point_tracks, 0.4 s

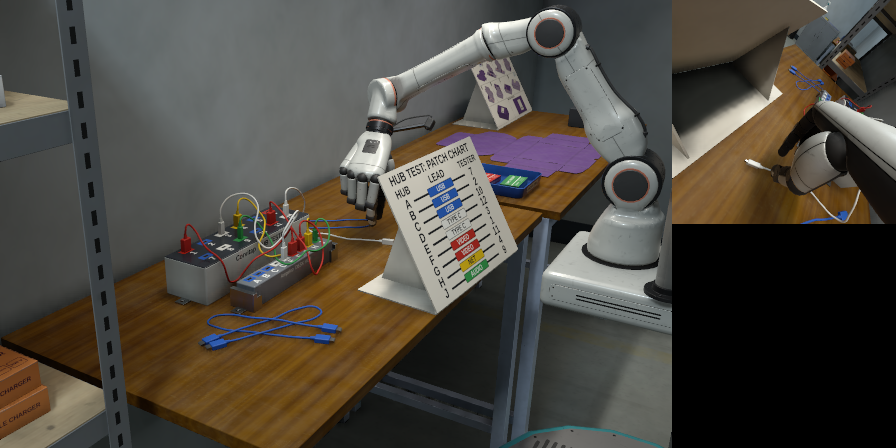R 93 -20 1757, 1 92 40, -39 37 -84, 7, tips 21 46 176, 22 86 178, 9 62 105, -14 57 94, -30 55 85. Base. Camera 1560, 1 -93 -36
0: (374.8, 166.8, 1.709)
1: (375.9, 212.6, 1.768)
2: (372.1, 216.7, 1.746)
3: (0.021, 0.046, 0.176)
4: (0.022, 0.086, 0.178)
5: (0.009, 0.062, 0.105)
6: (-0.014, 0.057, 0.094)
7: (-0.030, 0.055, 0.085)
base: (0.000, 0.000, 0.000)

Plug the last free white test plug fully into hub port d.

0: (376.7, 174.4, 1.713)
1: (378.4, 219.7, 1.773)
2: (374.7, 224.0, 1.750)
